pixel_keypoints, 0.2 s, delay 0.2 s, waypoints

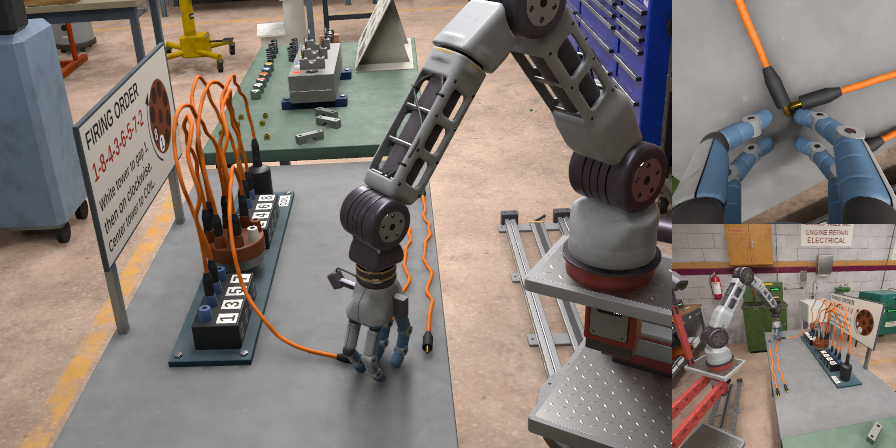R 66 215 1290, 4 89 45, 62 -38 69, 23, tips 19 -20 146, 18 19 147, -18 20 147, -18 -20 146. Base. Camera 773, -8 -90 -43

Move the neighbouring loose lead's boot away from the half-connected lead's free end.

R537606502530715501548692503t500500500i500501500m500500500r500500500 B500500500
